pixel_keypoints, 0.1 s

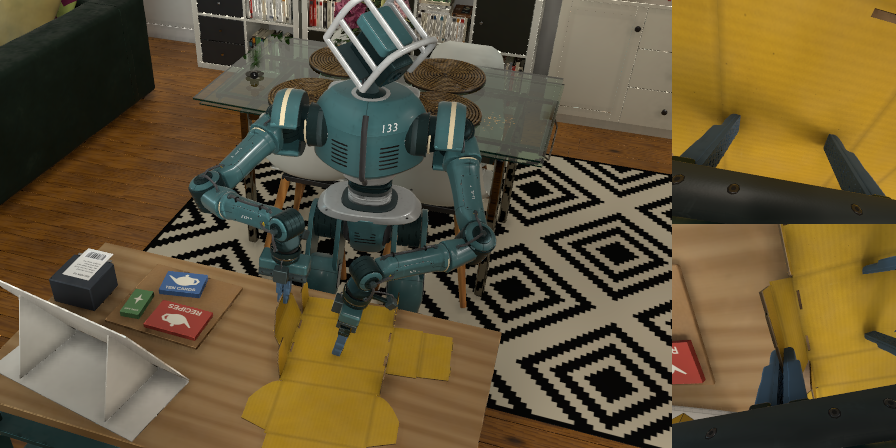R -123 170 1712, -8 81 58, 98 18 -12, 2. L 13 267 1758, -25 76 60, -20 56 -80, 95. Base. Camera 1252, 1 -82 -58

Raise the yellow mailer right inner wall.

R465550496455607496461610497 L518617503500695501509643504 B500500500
